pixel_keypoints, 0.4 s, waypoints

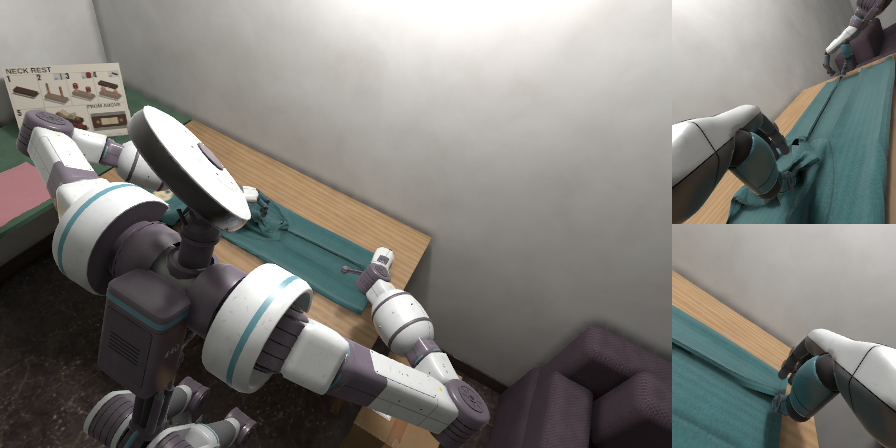R 154 163 1537, 2 42 91, 48 -80 36, 29, tips 21 33 153, 30 83 155, 6 83 154. L -303 -36 1598, 19 58 79, -93 37 -4, 32, tips 21 -32 153, 30 -84 154, 6 -85 154. Base. Camera 2027, 15 -68 -72

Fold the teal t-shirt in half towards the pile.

R548539481539573474545552482t500494500i500505500m500505500 L413445483411482481428476484t500507500i500494500m500495500 B500500500
